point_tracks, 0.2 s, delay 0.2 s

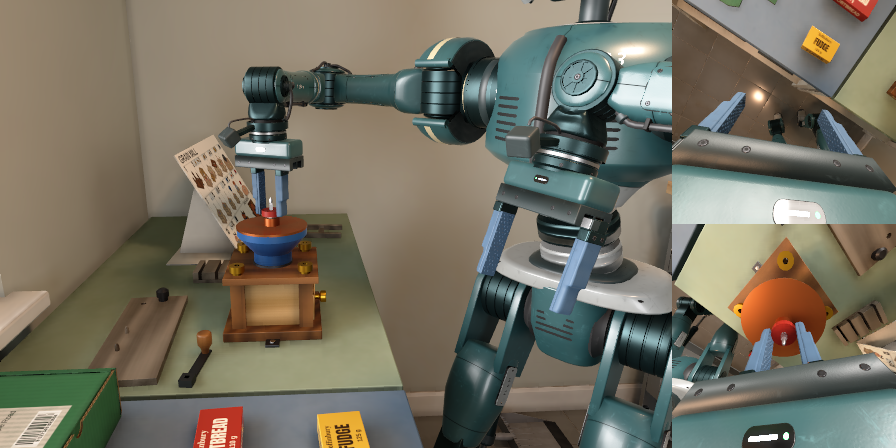R -114 -28 920, 1 96 28, -90 -12 42, 32. L 198 61 552, -29 95 14, -39 -25 89, 102. Base. Camera 444, 0 -96 -28
0: (267.3, 138.6, 0.886)
1: (282.9, 208.5, 0.909)
2: (257.9, 205.4, 0.931)
10: (561.3, 171.3, 0.534)
11: (484.6, 261.8, 0.606)
12: (566.6, 302.5, 0.498)
base: (0.000, 0.000, 0.000)

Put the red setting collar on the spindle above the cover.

0: (267.3, 139.4, 0.886)
1: (285.9, 209.6, 0.906)
2: (255.1, 205.7, 0.934)
10: (561.3, 171.3, 0.534)
11: (484.7, 261.9, 0.606)
12: (566.6, 302.5, 0.498)
